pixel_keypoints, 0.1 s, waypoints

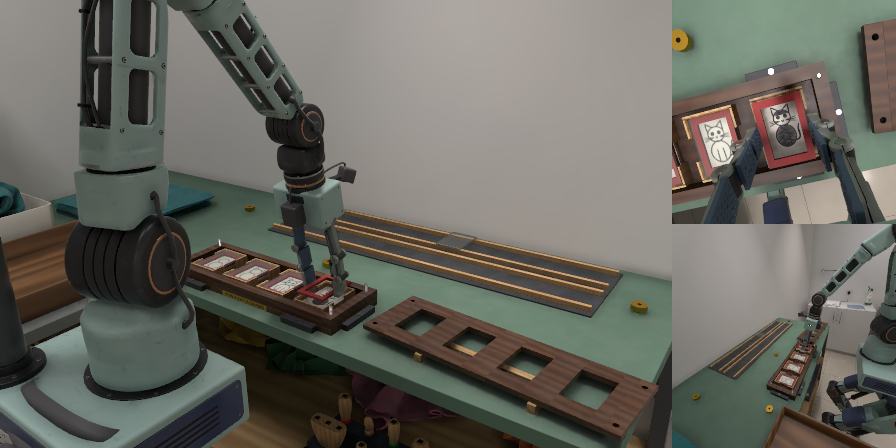R -22 93 1047, 14 87 48, 79 19 -58, 55. Base. Camera 512, -3 -94 -35

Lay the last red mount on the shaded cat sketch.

R476497506472580503502595508 B500500500
